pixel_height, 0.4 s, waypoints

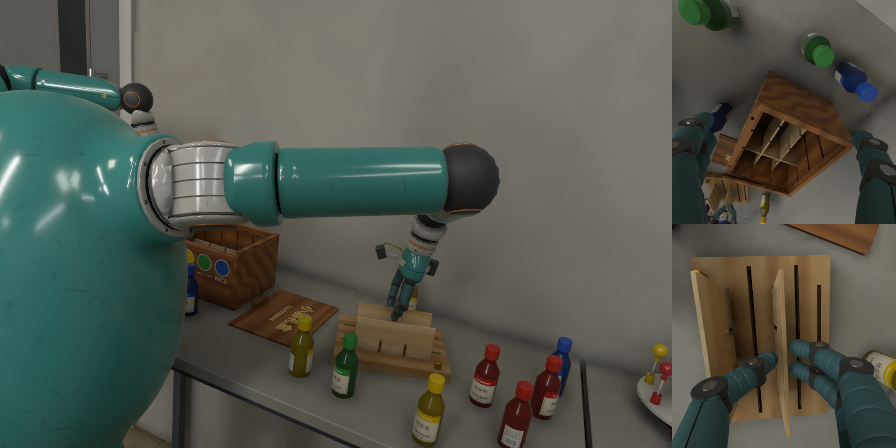R 182 454 918, -16 98 9, 8 -8 99, 10, tips 0 -14 146, 12 13 147, -12 13 146. L -380 333 1130, 27 96 -1, 0 1 100, 126, tips 0 75 145, 12 -74 147, -12 -74 147. Base. Camera 541, 4 29 96, 99 -12 0

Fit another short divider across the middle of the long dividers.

R395309087500499500490t500506499i500495500m500496500 L162197209 B499500500
